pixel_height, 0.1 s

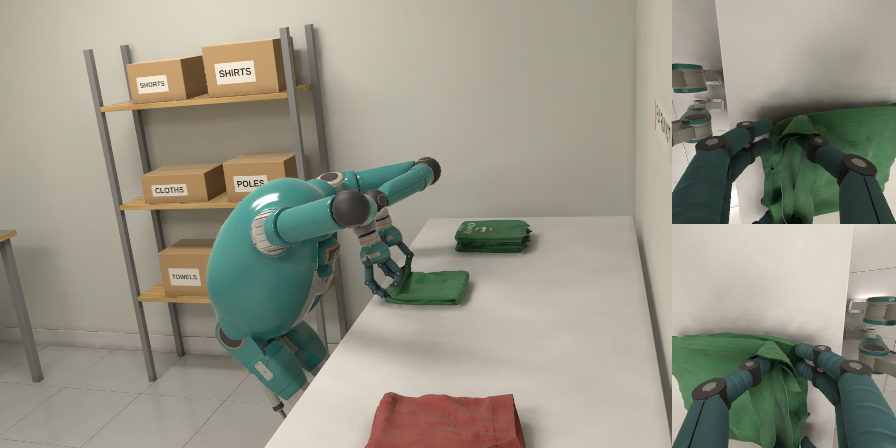R 70 768 1967, 25 96 -9, -91 27 32, 25, tips 0 -22 146, 12 20 147, -12 20 147. L 115 768 2108, 24 97 -9, 91 -26 -33, 25, tips 0 21 145, 12 -20 147, -12 -20 147. Base. Camera 809, -3 27 96, 99 11 0

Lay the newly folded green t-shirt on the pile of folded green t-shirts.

R386288041501500503502t500499500i500500500m500501500 L397270041501500502501t500500500i500499500m500499500
